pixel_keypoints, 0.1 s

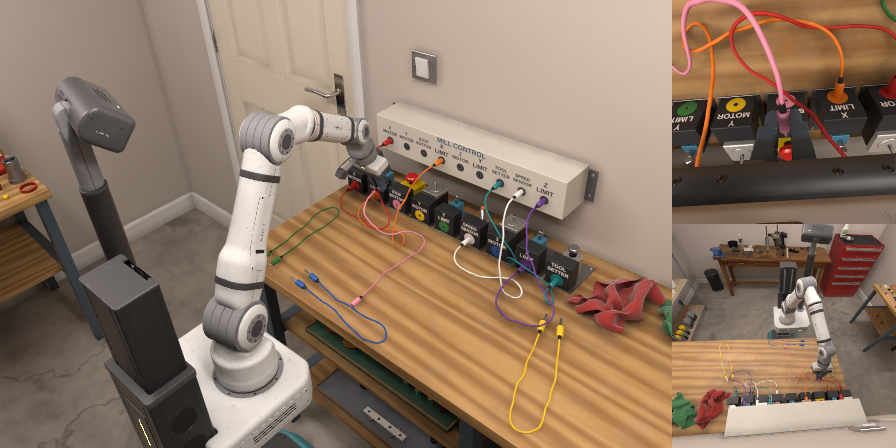R 125 -110 1797, 36 58 74, -69 -37 62, 11. Base. Camera 1110, -9 -80 -59

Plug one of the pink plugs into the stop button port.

R531425518546466520542462516 B500500500
